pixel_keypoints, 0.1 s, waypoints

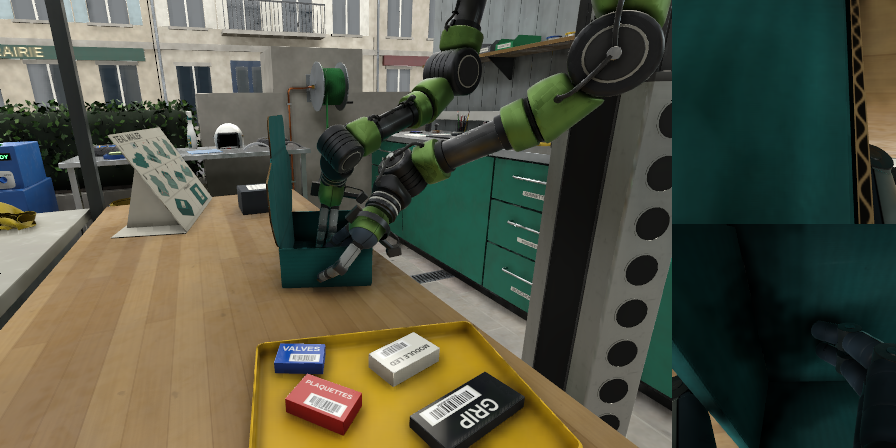R -29 33 907, -15 94 32, 5 33 -94, 58, tips 0 -42 145, 12 32 143, -12 36 146. L -22 85 702, -68 69 24, 3 35 -93, 21, tips 0 20 144, 12 -21 145, -12 -16 145. Base. Camera 316, -2 -96 -29

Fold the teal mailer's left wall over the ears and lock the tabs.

R496453502488515507488535500t500503500i500510504m500502500 L531503487485573508485561488t500483494i500508498m500512496 B500500500
